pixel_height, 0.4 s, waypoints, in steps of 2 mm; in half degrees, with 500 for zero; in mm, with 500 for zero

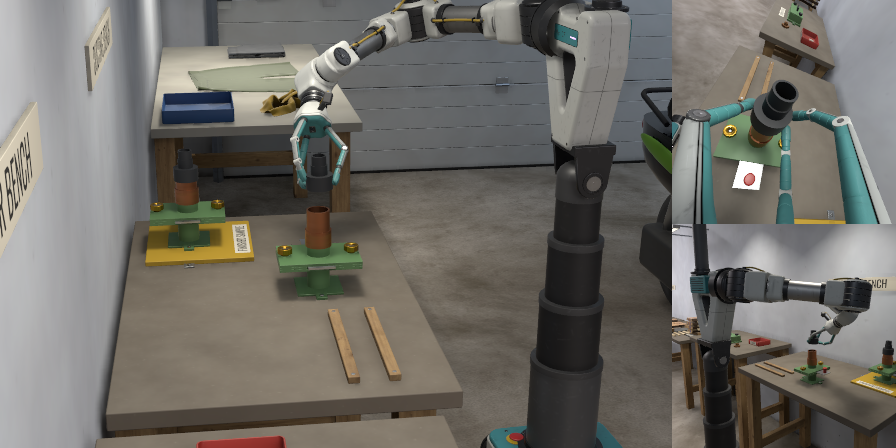R -58 648 2120, -4 58 -82, -100 5 8, 43, tips 0 -53 201, 12 9 199, -11 10 199. Camera 1707, 0 33 94, 100 0 0

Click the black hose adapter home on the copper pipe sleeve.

R308191518493500507485t500531497i493479494m508478493
